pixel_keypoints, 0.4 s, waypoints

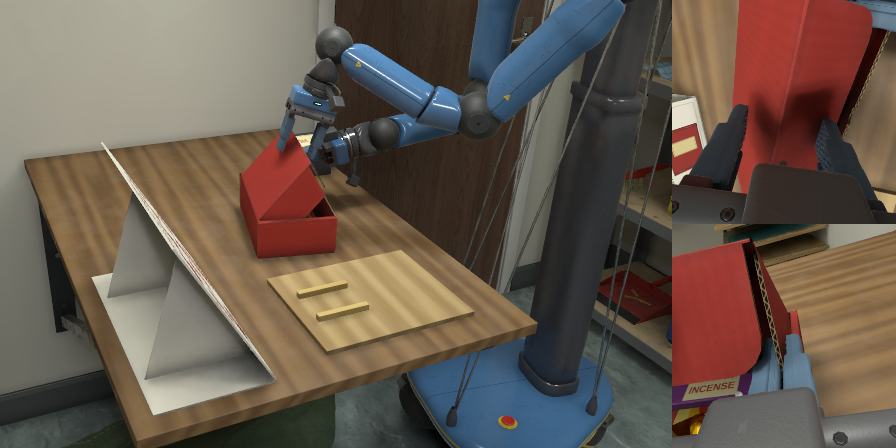R -102 -145 1680, -95 27 -18, -28 -43 86, 6. L -82 -158 1562, -35 87 34, 90 21 38, 58. Base. Camera 738, 5 -89 -44

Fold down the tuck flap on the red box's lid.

R504382500455404501454399498 L474311499468396498441385502 B500500500
